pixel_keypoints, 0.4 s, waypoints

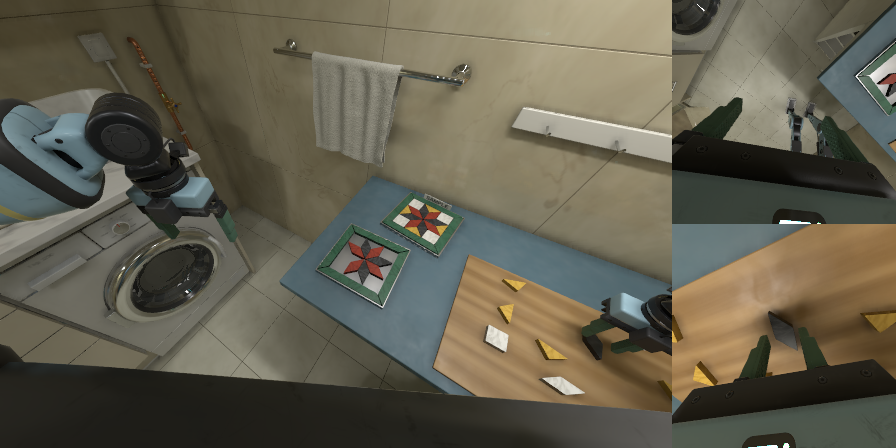R 581 250 487, 1 66 75, 76 49 -43, 41. L -264 18 441, 0 66 75, 100 5 -4, 110. Base. Camera 1353, 0 -66 -75

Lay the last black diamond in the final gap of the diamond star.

R816646525742658520776687521 L332440500 B499500500
